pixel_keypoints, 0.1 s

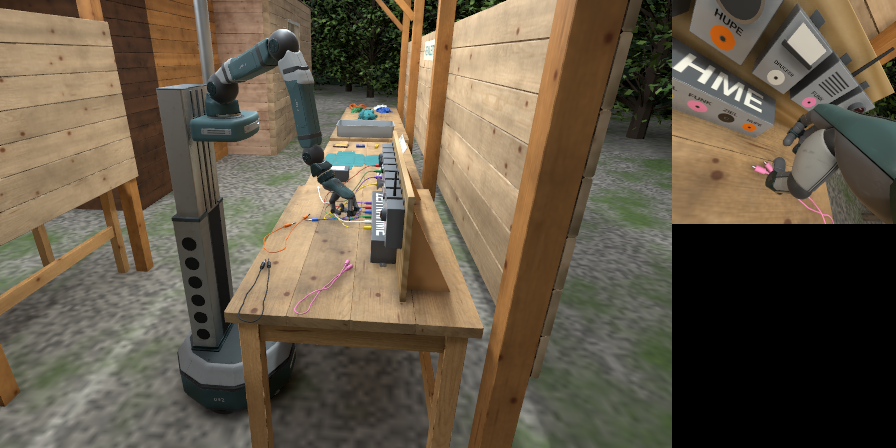R 27 -24 1358, -1 94 33, 87 17 -47, 12, tips 17 28 107, 18 66 108, 7 44 74. Base. Camera 1509, 1 -92 -39

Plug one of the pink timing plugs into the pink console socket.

R504449482496502460508503462t500500500i500500500m500500499
